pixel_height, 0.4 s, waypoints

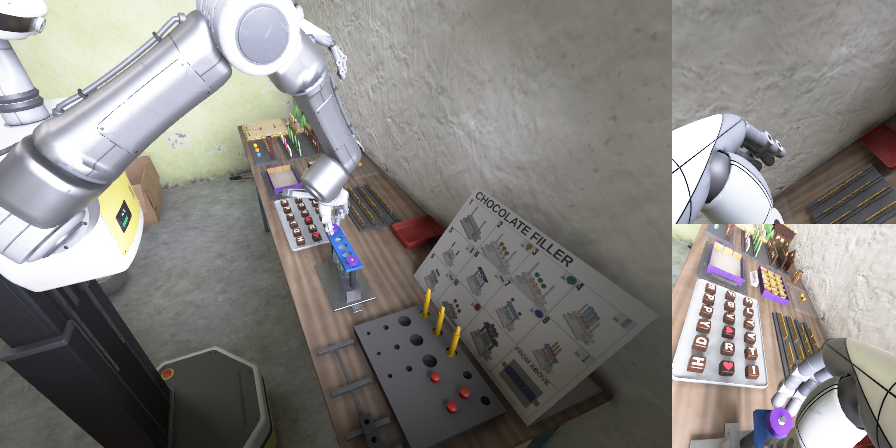R -33 542 714, 0 100 0, 21 0 98, 29, tips 15 28 134, 26 73 135, 7 74 136, -11 43 71. L -48 225 993, 0 100 0, -94 0 -33, 104, tips 9 10 133, 25 -112 135, 6 -113 135, -11 -113 131. Base. Camera 697, -2 60 80, 100 4 0

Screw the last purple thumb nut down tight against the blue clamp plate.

R332225155500500500498t500500500i500500500m500498500r500500499 L322076472500500500500
